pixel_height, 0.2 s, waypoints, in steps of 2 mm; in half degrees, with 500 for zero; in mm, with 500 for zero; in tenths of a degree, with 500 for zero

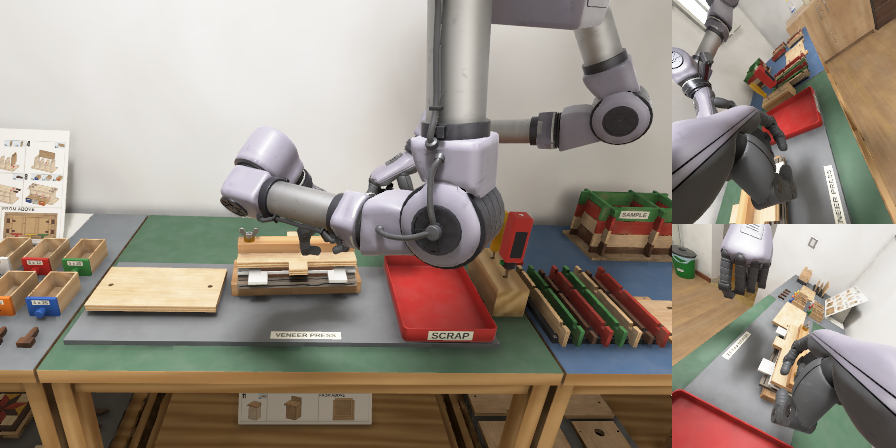R 128 417 904, 3 99 -14, -100 2 -3, 9, tips 16 29 108, 22 63 110, 5 43 74, -11 40 66, -27 38 60. L 2 417 737, -4 99 13, -91 2 -42, 9, tips 16 -29 108, 22 -63 109, 5 -43 74, -11 -40 66, -27 -38 60. Base. Camera 1467, 2 44 90, 100 -5 0

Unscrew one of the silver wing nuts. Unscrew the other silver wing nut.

R386216525500500500500t499500501i500500500m500500500r500500500l500500500 L325252525500500500500t499500500i500500499m500500500r500500500l500500500 B533533427
